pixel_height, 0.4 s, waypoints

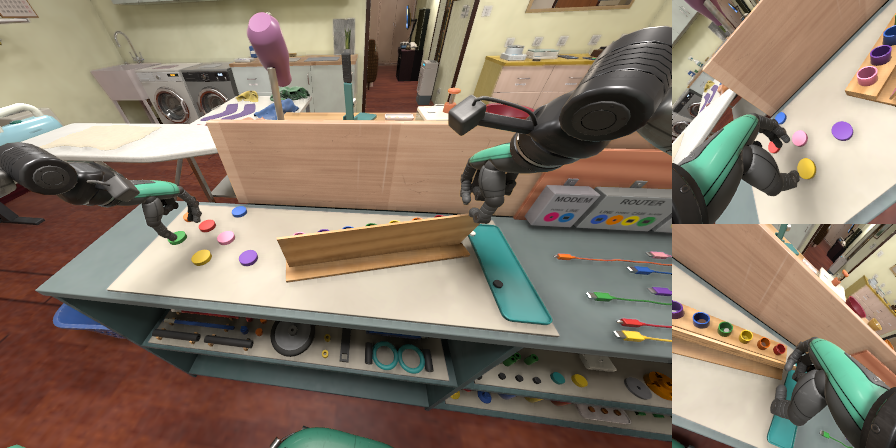R 219 251 294, -2 100 -7, 14 7 99, 13, tips 18 27 107, 17 67 108, 6 44 74, -10 40 66, -22 39 60. L -347 326 357, -1 100 1, -29 0 -96, 45, tips 15 -17 124, 24 -77 125, 6 -77 125, -10 -40 66, -22 -39 60. Base. Head 12 34. Camera 465, -2 68 73, 100 3 0

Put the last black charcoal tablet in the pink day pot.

R556243201500507500500i500500500m500500499r500500500l500499499 L182225139500500500501t500500500i500500500m500500500r500500500l500500500 B500500500
